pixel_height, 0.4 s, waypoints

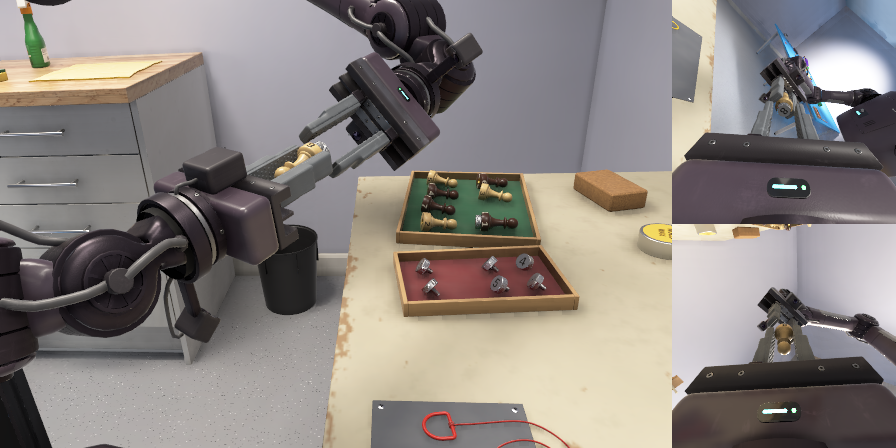R -37 157 464, 63 -11 77, -78 0 63, 26. L -16 151 488, -63 14 -77, -59 -73 35, 31. Camera 350, -2 43 90, 100 5 0

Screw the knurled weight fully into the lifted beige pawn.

R303161194432515418474 L327147199568484583500
